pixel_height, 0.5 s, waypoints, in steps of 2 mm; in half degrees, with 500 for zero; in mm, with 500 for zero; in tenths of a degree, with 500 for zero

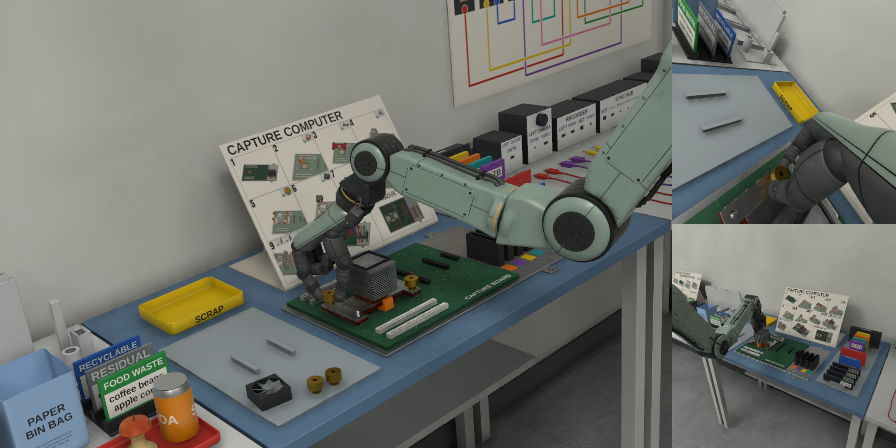R -87 640 1356, 6 100 0, -91 5 40, 10, tips 21 35 149, 21 75 151, 8 54 84, -14 50 75. Base. Camera 1493, -4 36 93, 99 11 0

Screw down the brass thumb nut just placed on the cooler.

R327290427500500500497t482503500i517497500m500500499r500500500 B500500500
